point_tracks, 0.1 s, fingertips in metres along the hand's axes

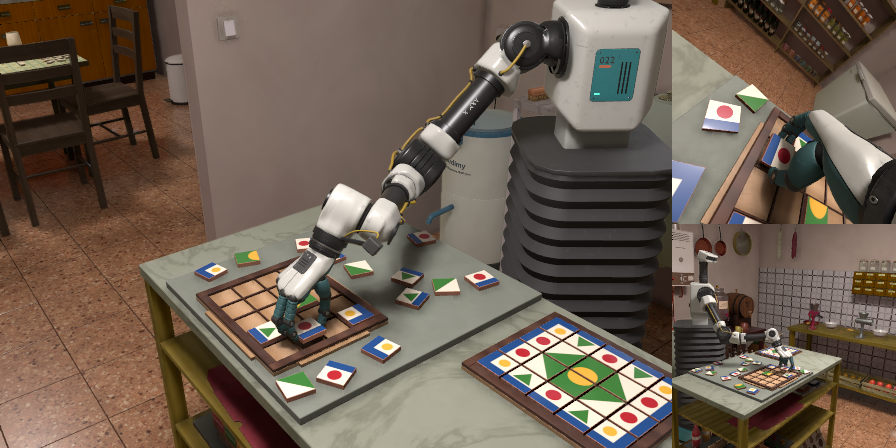R -53 182 1200, 3 89 45, -81 29 -51, 46, tips 16 16 124, 24 77 125, 7 77 125, -10 43 56, -22 42 50. Base. Camera 751, -3 -89 -45
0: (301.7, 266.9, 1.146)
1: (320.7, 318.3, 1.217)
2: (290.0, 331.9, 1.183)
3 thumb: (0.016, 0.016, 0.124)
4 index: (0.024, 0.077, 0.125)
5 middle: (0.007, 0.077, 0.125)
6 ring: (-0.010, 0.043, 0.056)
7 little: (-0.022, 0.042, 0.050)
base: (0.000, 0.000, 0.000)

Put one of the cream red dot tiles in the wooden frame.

0: (301.6, 267.1, 1.147)
1: (317.4, 320.0, 1.213)
2: (293.4, 330.4, 1.187)
3 thumb: (0.016, 0.028, 0.123)
4 index: (0.024, 0.070, 0.124)
5 middle: (0.006, 0.073, 0.124)
7 little: (-0.021, 0.041, 0.051)
